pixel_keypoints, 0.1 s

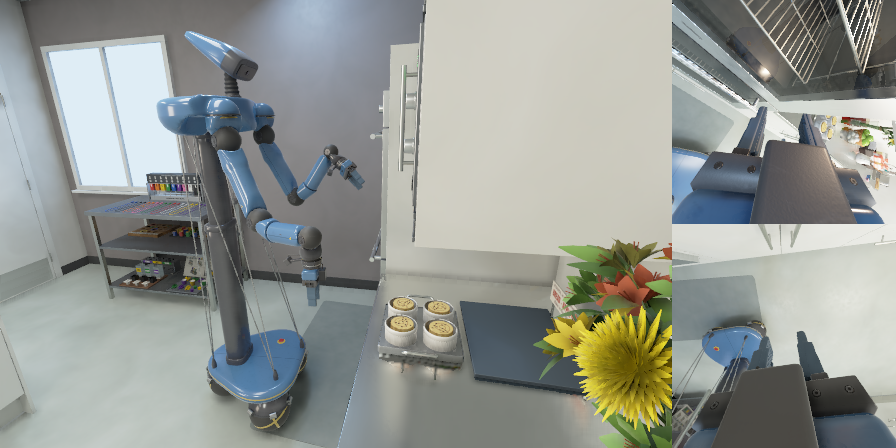R -76 257 1151, 3 96 29, -15 30 -94, 37. L 118 -193 1632, 64 74 -19, 11 -33 -94, 47. Base. Camera 663, -2 -95 -30

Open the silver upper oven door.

R476566495480608496476621496 L508414494525436494523445495 B469533558
